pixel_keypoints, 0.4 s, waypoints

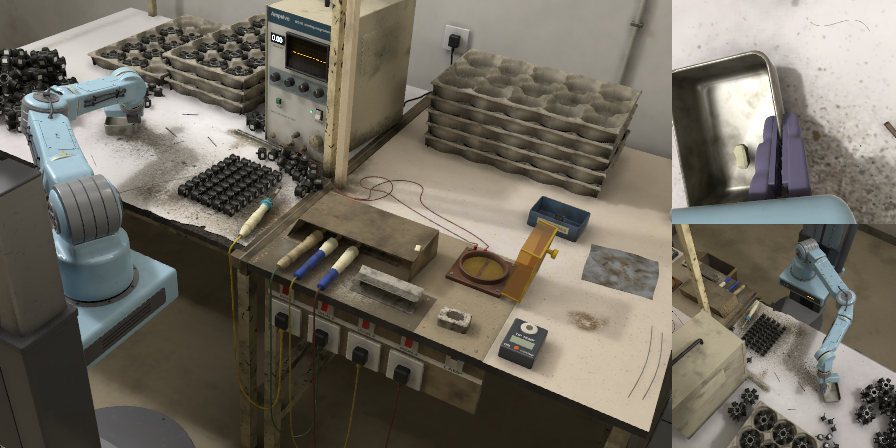R -584 -307 2150, -13 33 94, 99 -3 15, 2. Camera 1023, 6 -82 -57

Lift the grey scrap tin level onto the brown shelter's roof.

R295305496298335496303335496
